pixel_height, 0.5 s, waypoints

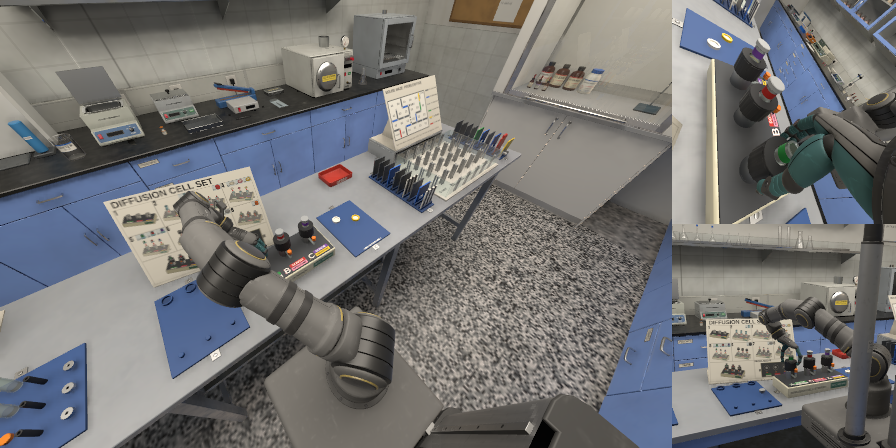R -257 573 414, 1 100 1, 98 0 -19, 60, tips 13 3 105, 18 76 106, 3 76 106. Base. Camera 697, 0 73 68, 100 0 0

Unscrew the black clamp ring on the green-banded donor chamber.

R253252124499499500492t500504500i500496500m500495500 B500500500
